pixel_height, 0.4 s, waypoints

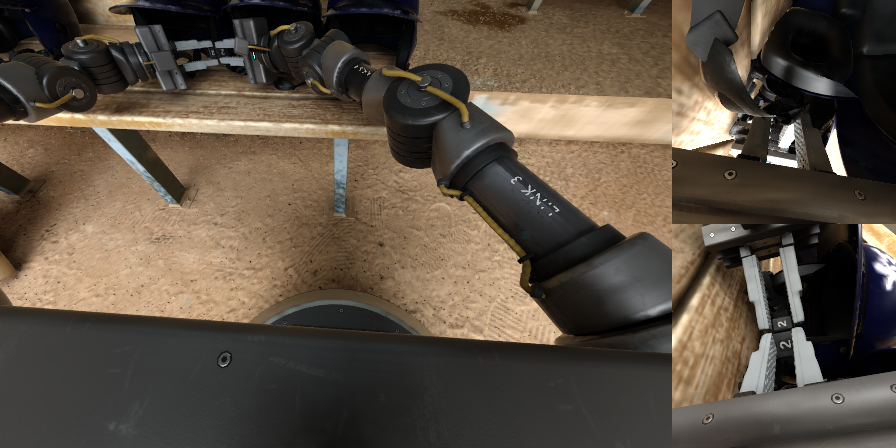R -254 268 618, -90 17 40, -6 -96 29, 18. L -288 268 613, 83 12 55, -6 -95 30, 23. Head 4 59. Camera 323, 0 86 52, 100 0 0

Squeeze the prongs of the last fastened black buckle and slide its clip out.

R224052054500500500515 L208053055500500500477
